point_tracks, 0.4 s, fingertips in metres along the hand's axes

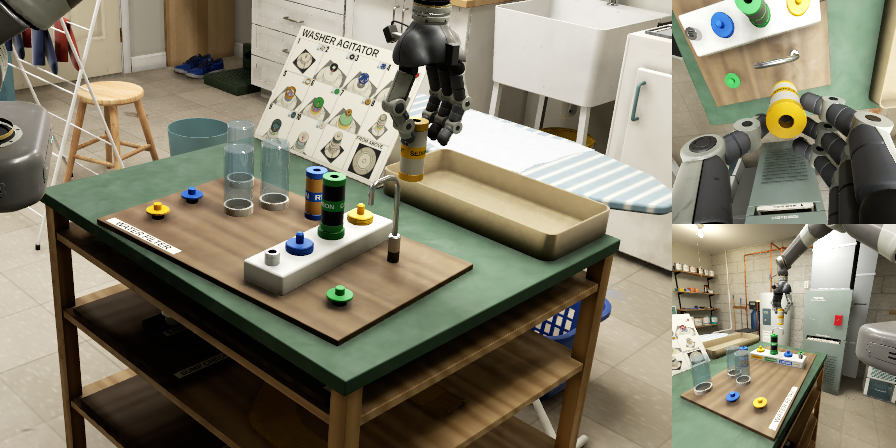R 138 -155 1479, -5 91 41, 82 -20 53, 30, tips 0 -26 175, 30 26 178, 0 27 178, -30 23 177. Base. Camera 754, 5 -91 -41
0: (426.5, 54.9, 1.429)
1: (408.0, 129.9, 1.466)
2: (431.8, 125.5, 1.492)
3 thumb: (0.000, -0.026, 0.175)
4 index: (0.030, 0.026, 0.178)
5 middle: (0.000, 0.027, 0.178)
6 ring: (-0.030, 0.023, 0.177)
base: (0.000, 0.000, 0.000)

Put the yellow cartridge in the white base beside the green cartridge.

0: (403.1, 32.2, 1.476)
1: (387.3, 103.8, 1.520)
2: (405.9, 102.5, 1.533)
3 thumb: (0.000, -0.017, 0.172)
4 index: (0.030, 0.018, 0.176)
5 middle: (0.000, 0.021, 0.176)
6 ring: (-0.030, 0.021, 0.177)
